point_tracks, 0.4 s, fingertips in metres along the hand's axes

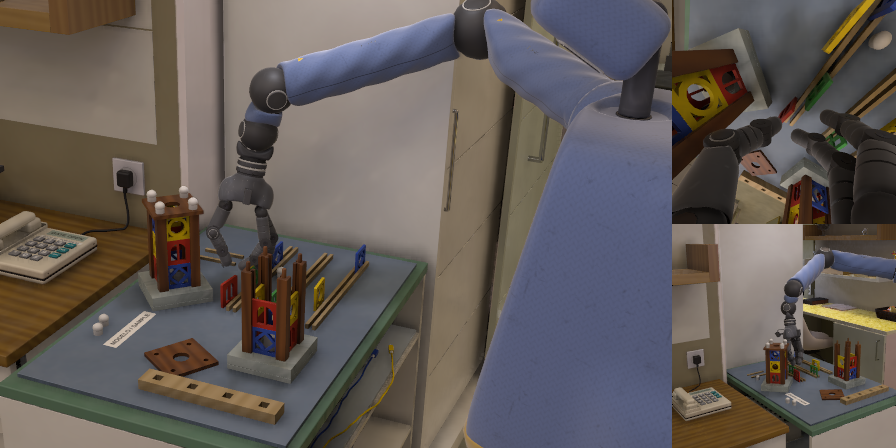R -210 70 1914, -20 97 16, 97 18 17, 30, tips 0 -14 177, 15 57 178, -15 21 177. Base. Camera 930, 4 -92 -39
0: (243.9, 200.4, 1.895)
1: (220.7, 255.0, 1.910)
2: (244.9, 259.2, 1.919)
3 thumb: (0.000, -0.014, 0.177)
4 index: (0.015, 0.057, 0.178)
5 middle: (-0.015, 0.021, 0.177)
base: (0.000, 0.000, 0.000)

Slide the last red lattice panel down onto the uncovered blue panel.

0: (244.0, 204.9, 1.898)
1: (220.7, 259.3, 1.913)
2: (244.7, 263.5, 1.922)
5 middle: (-0.015, 0.020, 0.178)
